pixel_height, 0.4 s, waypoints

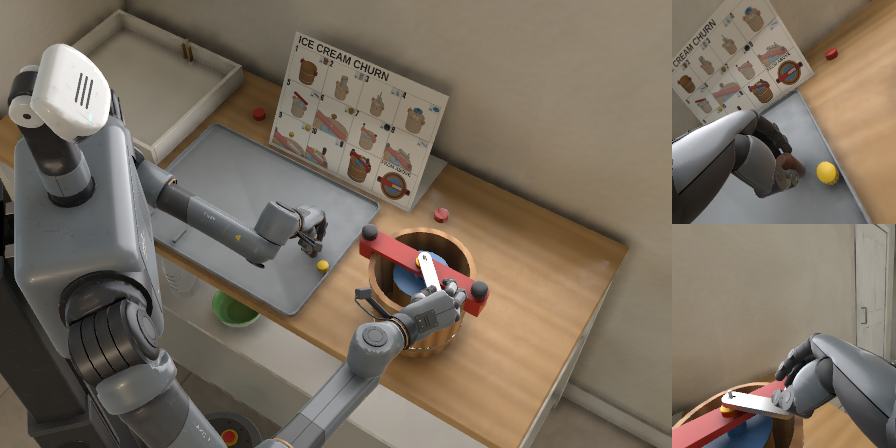R 168 1323 853, 21 59 78, 94 -35 1, 13, tips 17 32 123, 25 62 125, 6 62 125, -13 40 67. L -85 1519 1109, 0 100 1, -42 1 -91, 23, tips 17 -27 124, 25 -66 124, 6 -66 125, -13 -40 64. Base. Camera 1572, -2 79 61, 100 2 0

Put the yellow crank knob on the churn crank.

Rt500501499i500500500m500499499r500500499 L302234064500500500484t500489497i499506498m500507498r500500495 B500500500
